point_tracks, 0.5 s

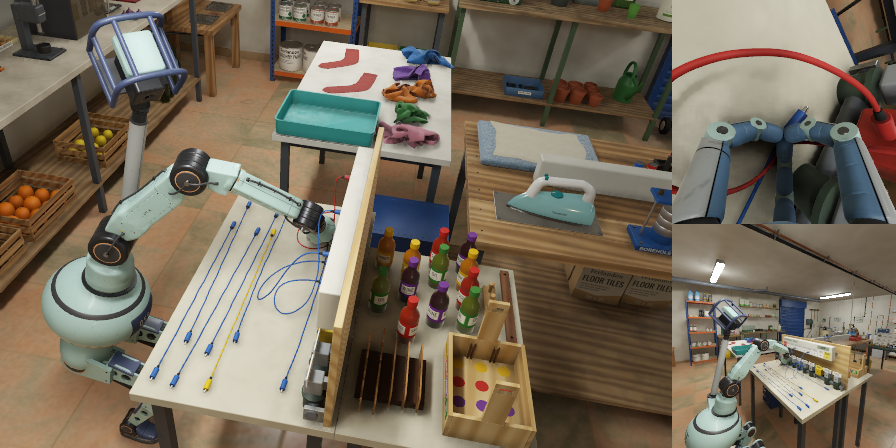R -27 45 1865, 21 27 94, 97 -19 -16, 3, tips 0 -10 132, 8 4 133, -8 5 132. Base. Camera 1165, 8 -80 -60
0: (318.1, 226.9, 1.752)
1: (323.4, 237.1, 1.867)
2: (330.1, 235.9, 1.863)
3: (0.000, -0.010, 0.132)
4: (0.008, 0.004, 0.133)
5: (-0.008, 0.005, 0.132)
base: (0.000, 0.000, 0.000)

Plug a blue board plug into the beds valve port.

0: (318.1, 227.3, 1.754)
1: (323.9, 237.4, 1.868)
2: (329.7, 236.3, 1.865)
3: (0.000, -0.002, 0.133)
4: (0.000, 0.000, 0.133)
5: (-0.002, 0.001, 0.133)
